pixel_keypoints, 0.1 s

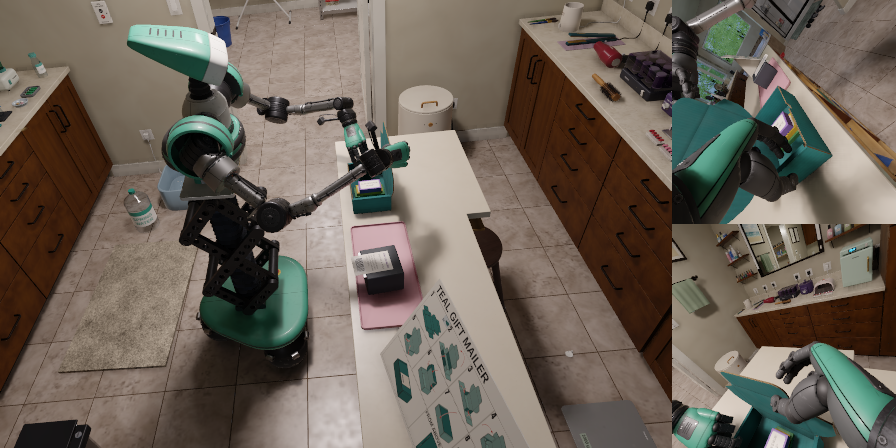R 178 -243 1511, -12 -18 98, 98 -20 8, 23, tips 15 28 124, 23 65 125, 6 66 125, -10 40 66, -22 39 59. L 86 -239 1783, 36 74 57, -3 -60 80, 29, tips 15 -25 124, 24 -69 126, 6 -69 126, -10 -40 66, -21 -39 60. Base. Camera 2007, -8 -72 -68

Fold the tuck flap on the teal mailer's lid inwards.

R561388518544389517559385517t500500500i500500500m500500500r500500500l500500500 L512377505521408510523419512t500499500i500500500m500500500r500500500l500500500 B500500500
